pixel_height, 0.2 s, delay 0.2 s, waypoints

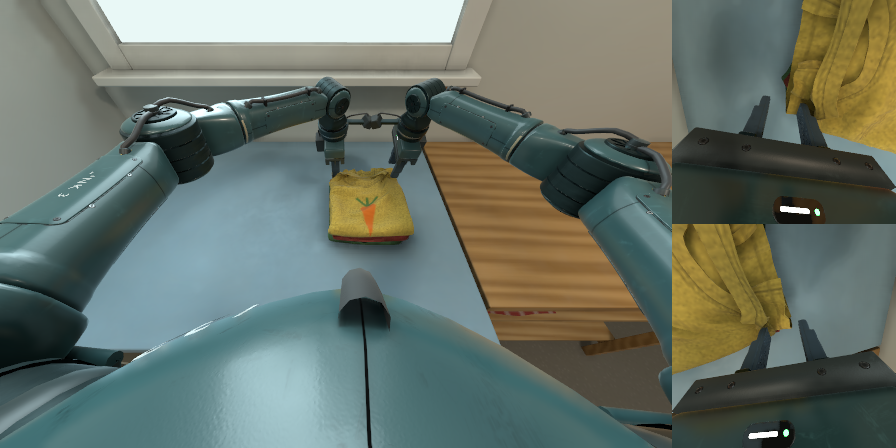R 166 403 523, -7 97 22, 0 -22 98, 40. L 0 405 524, 4 98 21, 2 21 -98, 39. Base. Head 5 52. Camera 476, 0 79 62, 100 0 0

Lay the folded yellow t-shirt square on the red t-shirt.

R393165076 L335165074 B499500500
